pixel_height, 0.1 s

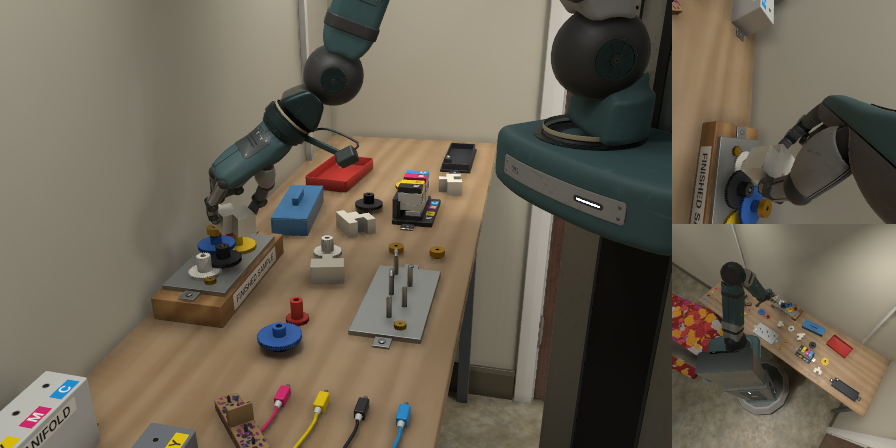R -152 344 846, -26 88 40, -85 -2 -53, 25, tips 15 19 124, 15 73 125, 6 45 63. Base. Camera 499, -1 40 92, 100 3 0

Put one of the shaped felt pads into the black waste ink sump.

R255197154497515499485t501508499i501493499m500500500 B500500500
